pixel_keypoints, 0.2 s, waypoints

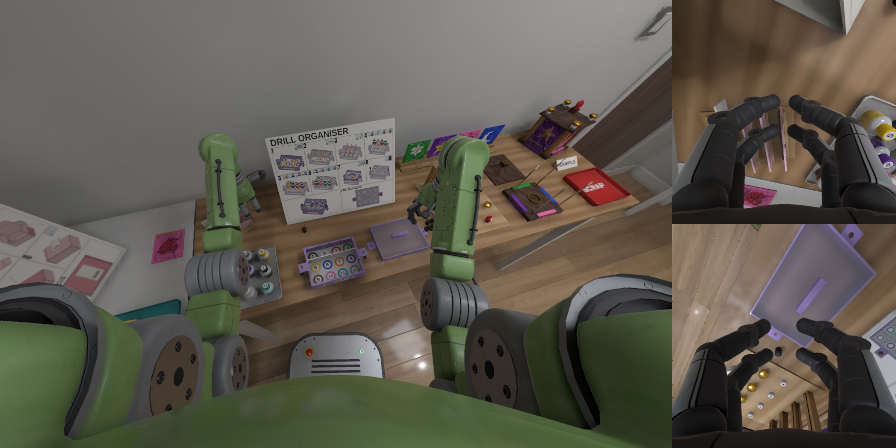R 270 -11 691, 0 52 85, -80 -51 32, 26, tips 18 -21 146, 18 21 147, -18 21 147, -18 -21 147. L -290 -49 768, 1 53 85, 56 70 -44, 8, tips 18 12 146, 18 -12 147, -18 -12 146, -18 12 147. Base. Camera 704, 0 -52 -85

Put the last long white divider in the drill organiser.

R601457500594500498578487502t500500501i500501500m500501500r500499500 L386433520403474516399463520t500500500i500500500m500500500r500500500 B500500500
